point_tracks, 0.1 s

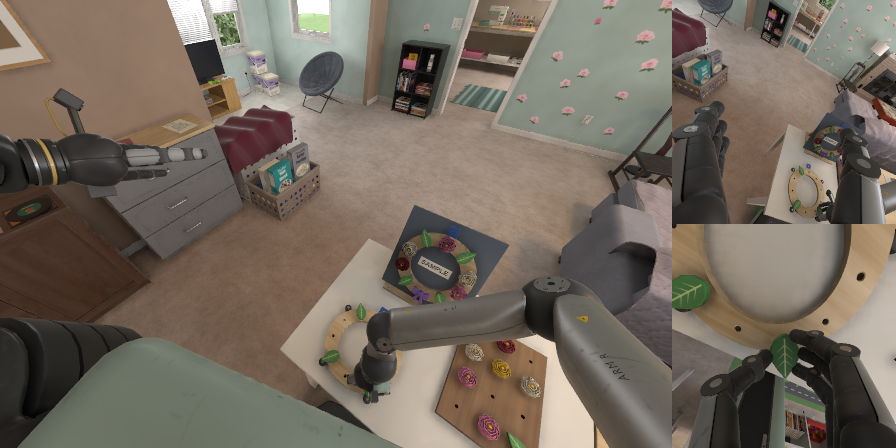R 91 450 674, 0 68 73, 100 1 -1, 27, tips 0 -22 144, 23 15 146, 0 23 146, -23 15 146. L -304 -124 446, 49 -27 83, 86 4 -50, 126, tips 0 76 145, 23 -74 147, 0 -74 147, -23 -74 147. Base. Camera 860, 0 -68 -73
0: (371.7, 372.3, 0.586)
1: (358.7, 381.5, 0.674)
2: (375.3, 381.7, 0.674)
3: (0.000, -0.022, 0.144)
4: (0.023, 0.015, 0.146)
5: (0.000, 0.023, 0.146)
6: (-0.023, 0.015, 0.146)
10: (85.9, 160.2, 0.347)
11: (195.1, 153.0, 0.409)
12: (154.3, 160.6, 0.483)
13: (0.000, 0.076, 0.145)
14: (0.023, -0.074, 0.147)
15: (0.000, -0.074, 0.147)
16: (-0.023, -0.074, 0.147)
base: (0.000, 0.000, 0.000)

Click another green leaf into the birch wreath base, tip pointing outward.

0: (371.7, 372.4, 0.586)
1: (361.2, 381.6, 0.674)
2: (372.8, 381.8, 0.673)
3: (0.000, 0.008, 0.129)
4: (0.023, -0.002, 0.139)
5: (0.000, 0.006, 0.140)
6: (-0.023, -0.003, 0.138)
10: (86.2, 160.1, 0.347)
11: (195.4, 152.9, 0.409)
12: (154.4, 160.5, 0.483)
